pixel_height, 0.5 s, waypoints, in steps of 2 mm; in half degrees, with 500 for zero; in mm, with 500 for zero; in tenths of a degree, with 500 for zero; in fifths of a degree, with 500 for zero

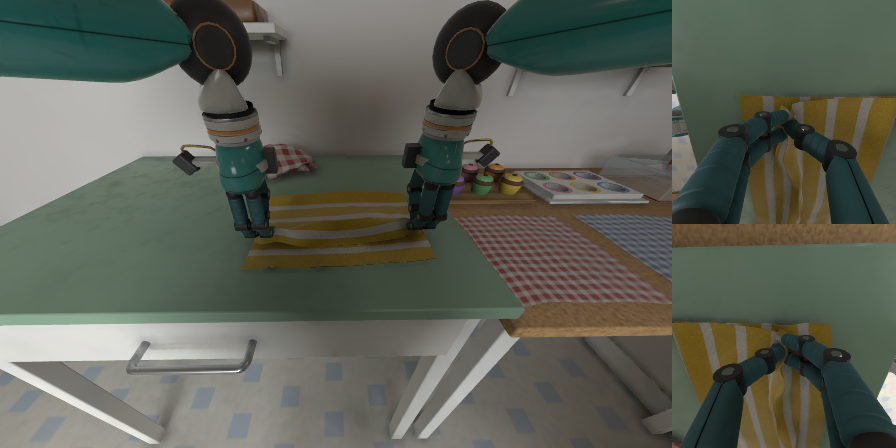R 141 220 321, 0 100 9, 7 9 -99, 0, tips 0 -7 145, 12 5 146, -12 6 146. L -121 219 296, -1 100 9, -3 -9 100, 0, tips 0 9 145, 12 -3 146, -12 -3 146. Base. Head 0 36. Camera 1060, 0 58 81, 100 0 0

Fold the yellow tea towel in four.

R416228411493498500500t500521488i500483492m500485492 L261236412494502500500t500479488i500514492m500518491 B500500500
